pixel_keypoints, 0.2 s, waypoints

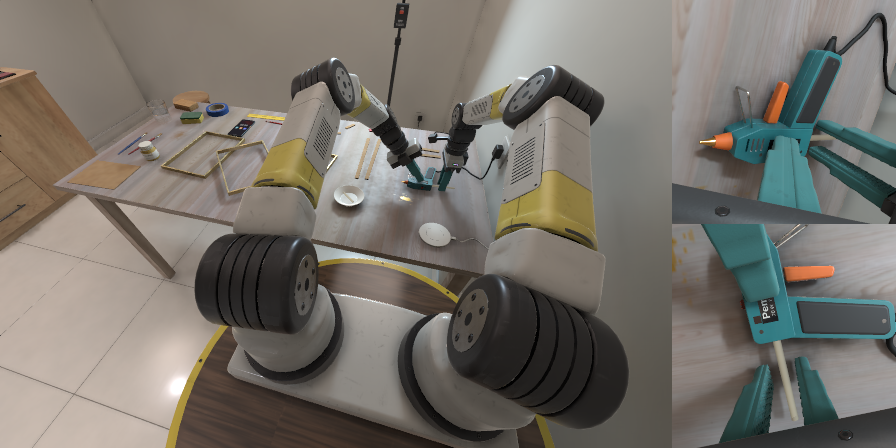R 391 -145 967, 0 66 75, 18 -74 65, 24. L 309 -171 963, 62 60 51, 76 -31 -56, 0. Camera 650, 0 -66 -75

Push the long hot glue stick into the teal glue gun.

R615398498605445499604434499 L566397505584431506579433506
